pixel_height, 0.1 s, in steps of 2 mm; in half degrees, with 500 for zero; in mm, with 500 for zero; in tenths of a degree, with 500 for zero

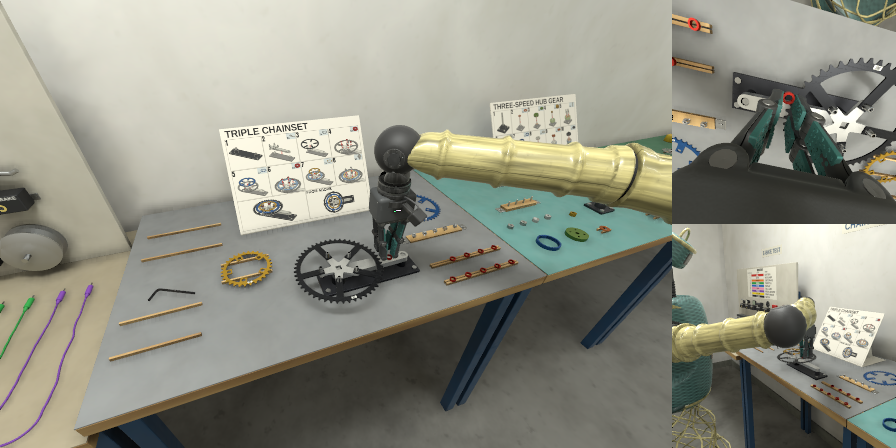R 114 435 507, 1 100 1, -96 1 -27, 14. Base. Camera 1383, 0 59 81, 100 0 0

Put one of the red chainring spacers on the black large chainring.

R359253474500503501496 B500500500
